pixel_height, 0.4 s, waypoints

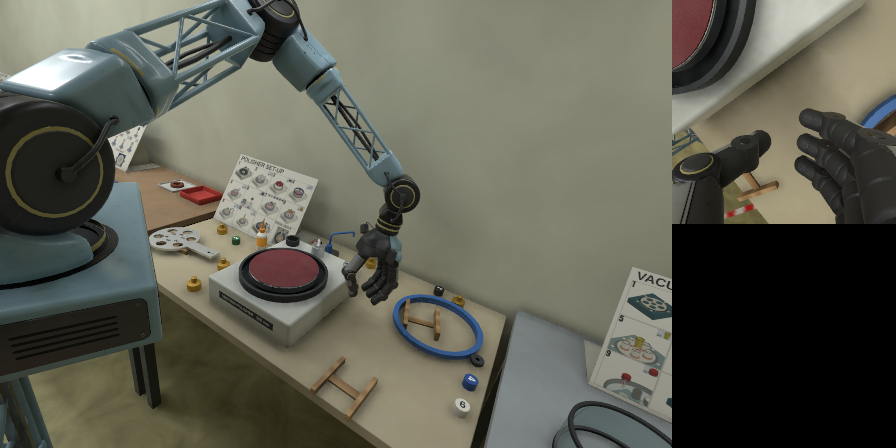R 138 504 721, -17 98 -7, 92 18 33, 28, tips 0 -27 176, 30 25 178, 0 25 178, -30 24 178. Base. Camera 630, 5 41 91, 99 -13 0

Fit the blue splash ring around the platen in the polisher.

R401311101509445487499t500499500i500500500m500499500r500500500 B500500500
